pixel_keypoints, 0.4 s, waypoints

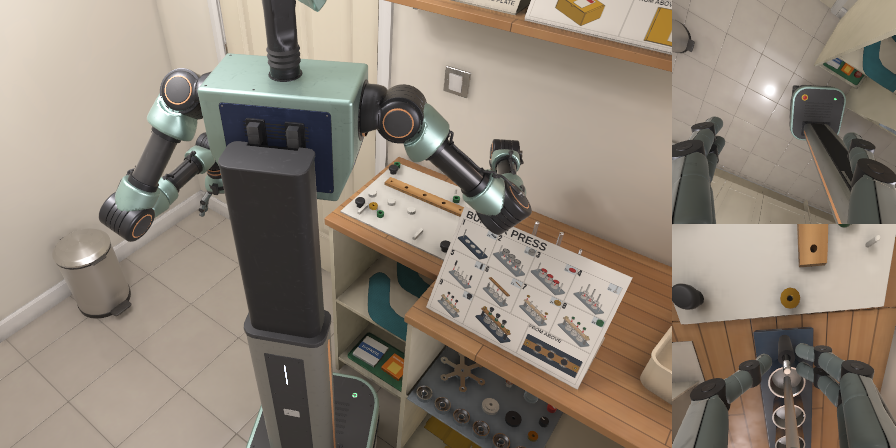R 470 -23 1681, 5 73 68, 63 -55 55, 26, tips 0 -22 145, 12 21 146, -12 21 146. L -327 -33 1675, 3 75 66, 98 13 -18, 126, tips 0 75 145, 12 -74 147, -12 -74 147. Base. Camera 1203, -3 -75 -66

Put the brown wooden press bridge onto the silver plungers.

R645411497635467493646449501t500488500i500513500m500512500 L384434499413487500368478500 B500500500
